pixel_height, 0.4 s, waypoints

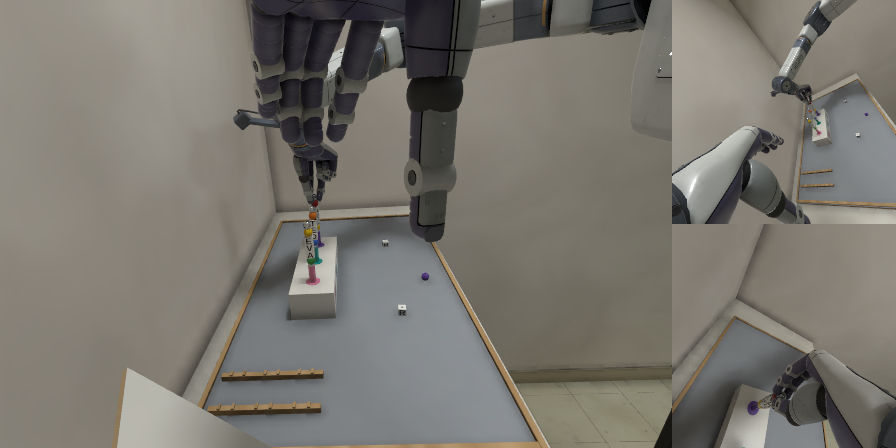R -65 222 686, 0 100 0, 28 0 96, 3, tips 16 37 125, 24 53 125, 4 56 127, -10 43 56, -22 42 51. L 15 45 197, -11 97 23, 39 26 -88, 96, tips 15 12 123, 21 -106 124, 4 -106 125, -13 -107 122, -28 -104 102. Base. Camera 408, -3 39 92, 100 7 0

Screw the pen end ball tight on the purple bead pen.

R312194186499410500520t499490499i500511500m501511499r500498504l500498503 L366160363 B500500500
